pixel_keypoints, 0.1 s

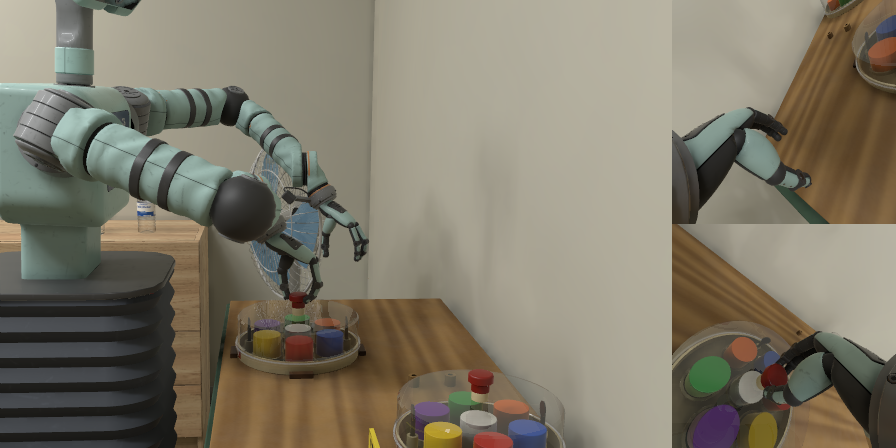R -64 126 1331, -2 98 18, 95 7 -30, 27, tips 13 16 105, 18 57 106, 3 55 105. L 12 64 1604, -2 98 18, -91 -9 40, 60, tips 13 -3 105, 17 -76 106, 3 -76 105. Base. Camera 1330, 2 -98 -18

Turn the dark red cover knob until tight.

R464505501449602501476606502t500499500i500501500m500501500 L506461500t500499500i500500500m500500500 B500500500
